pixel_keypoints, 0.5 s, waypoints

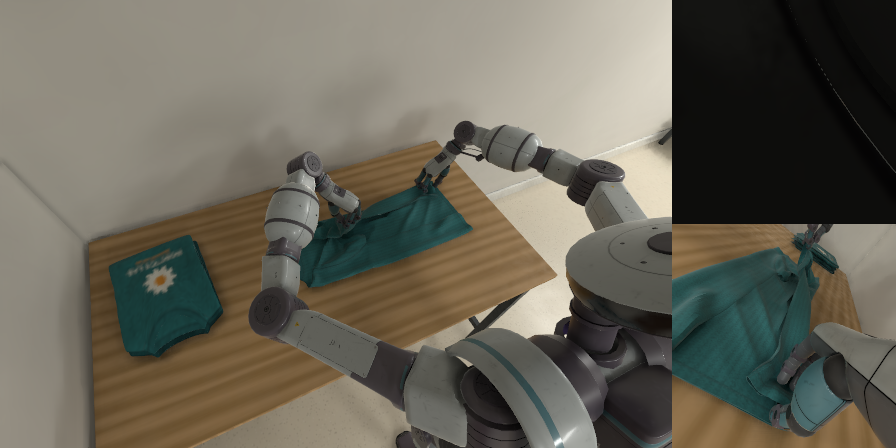R 391 -157 1440, -2 59 81, -92 31 -25, 31, tips 21 33 153, 30 85 154, 6 85 154. L 35 -3 1180, 9 61 78, -98 -10 19, 0, tips 19 -51 153, 30 -59 154, 8 -62 155. Base. Camera 1080, 3 -59 -81

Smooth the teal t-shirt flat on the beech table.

R600411501597441500588445502t500500500i500501500m500500500 L506428507502465507511466509t507466485i499521490m499512493 B500500500
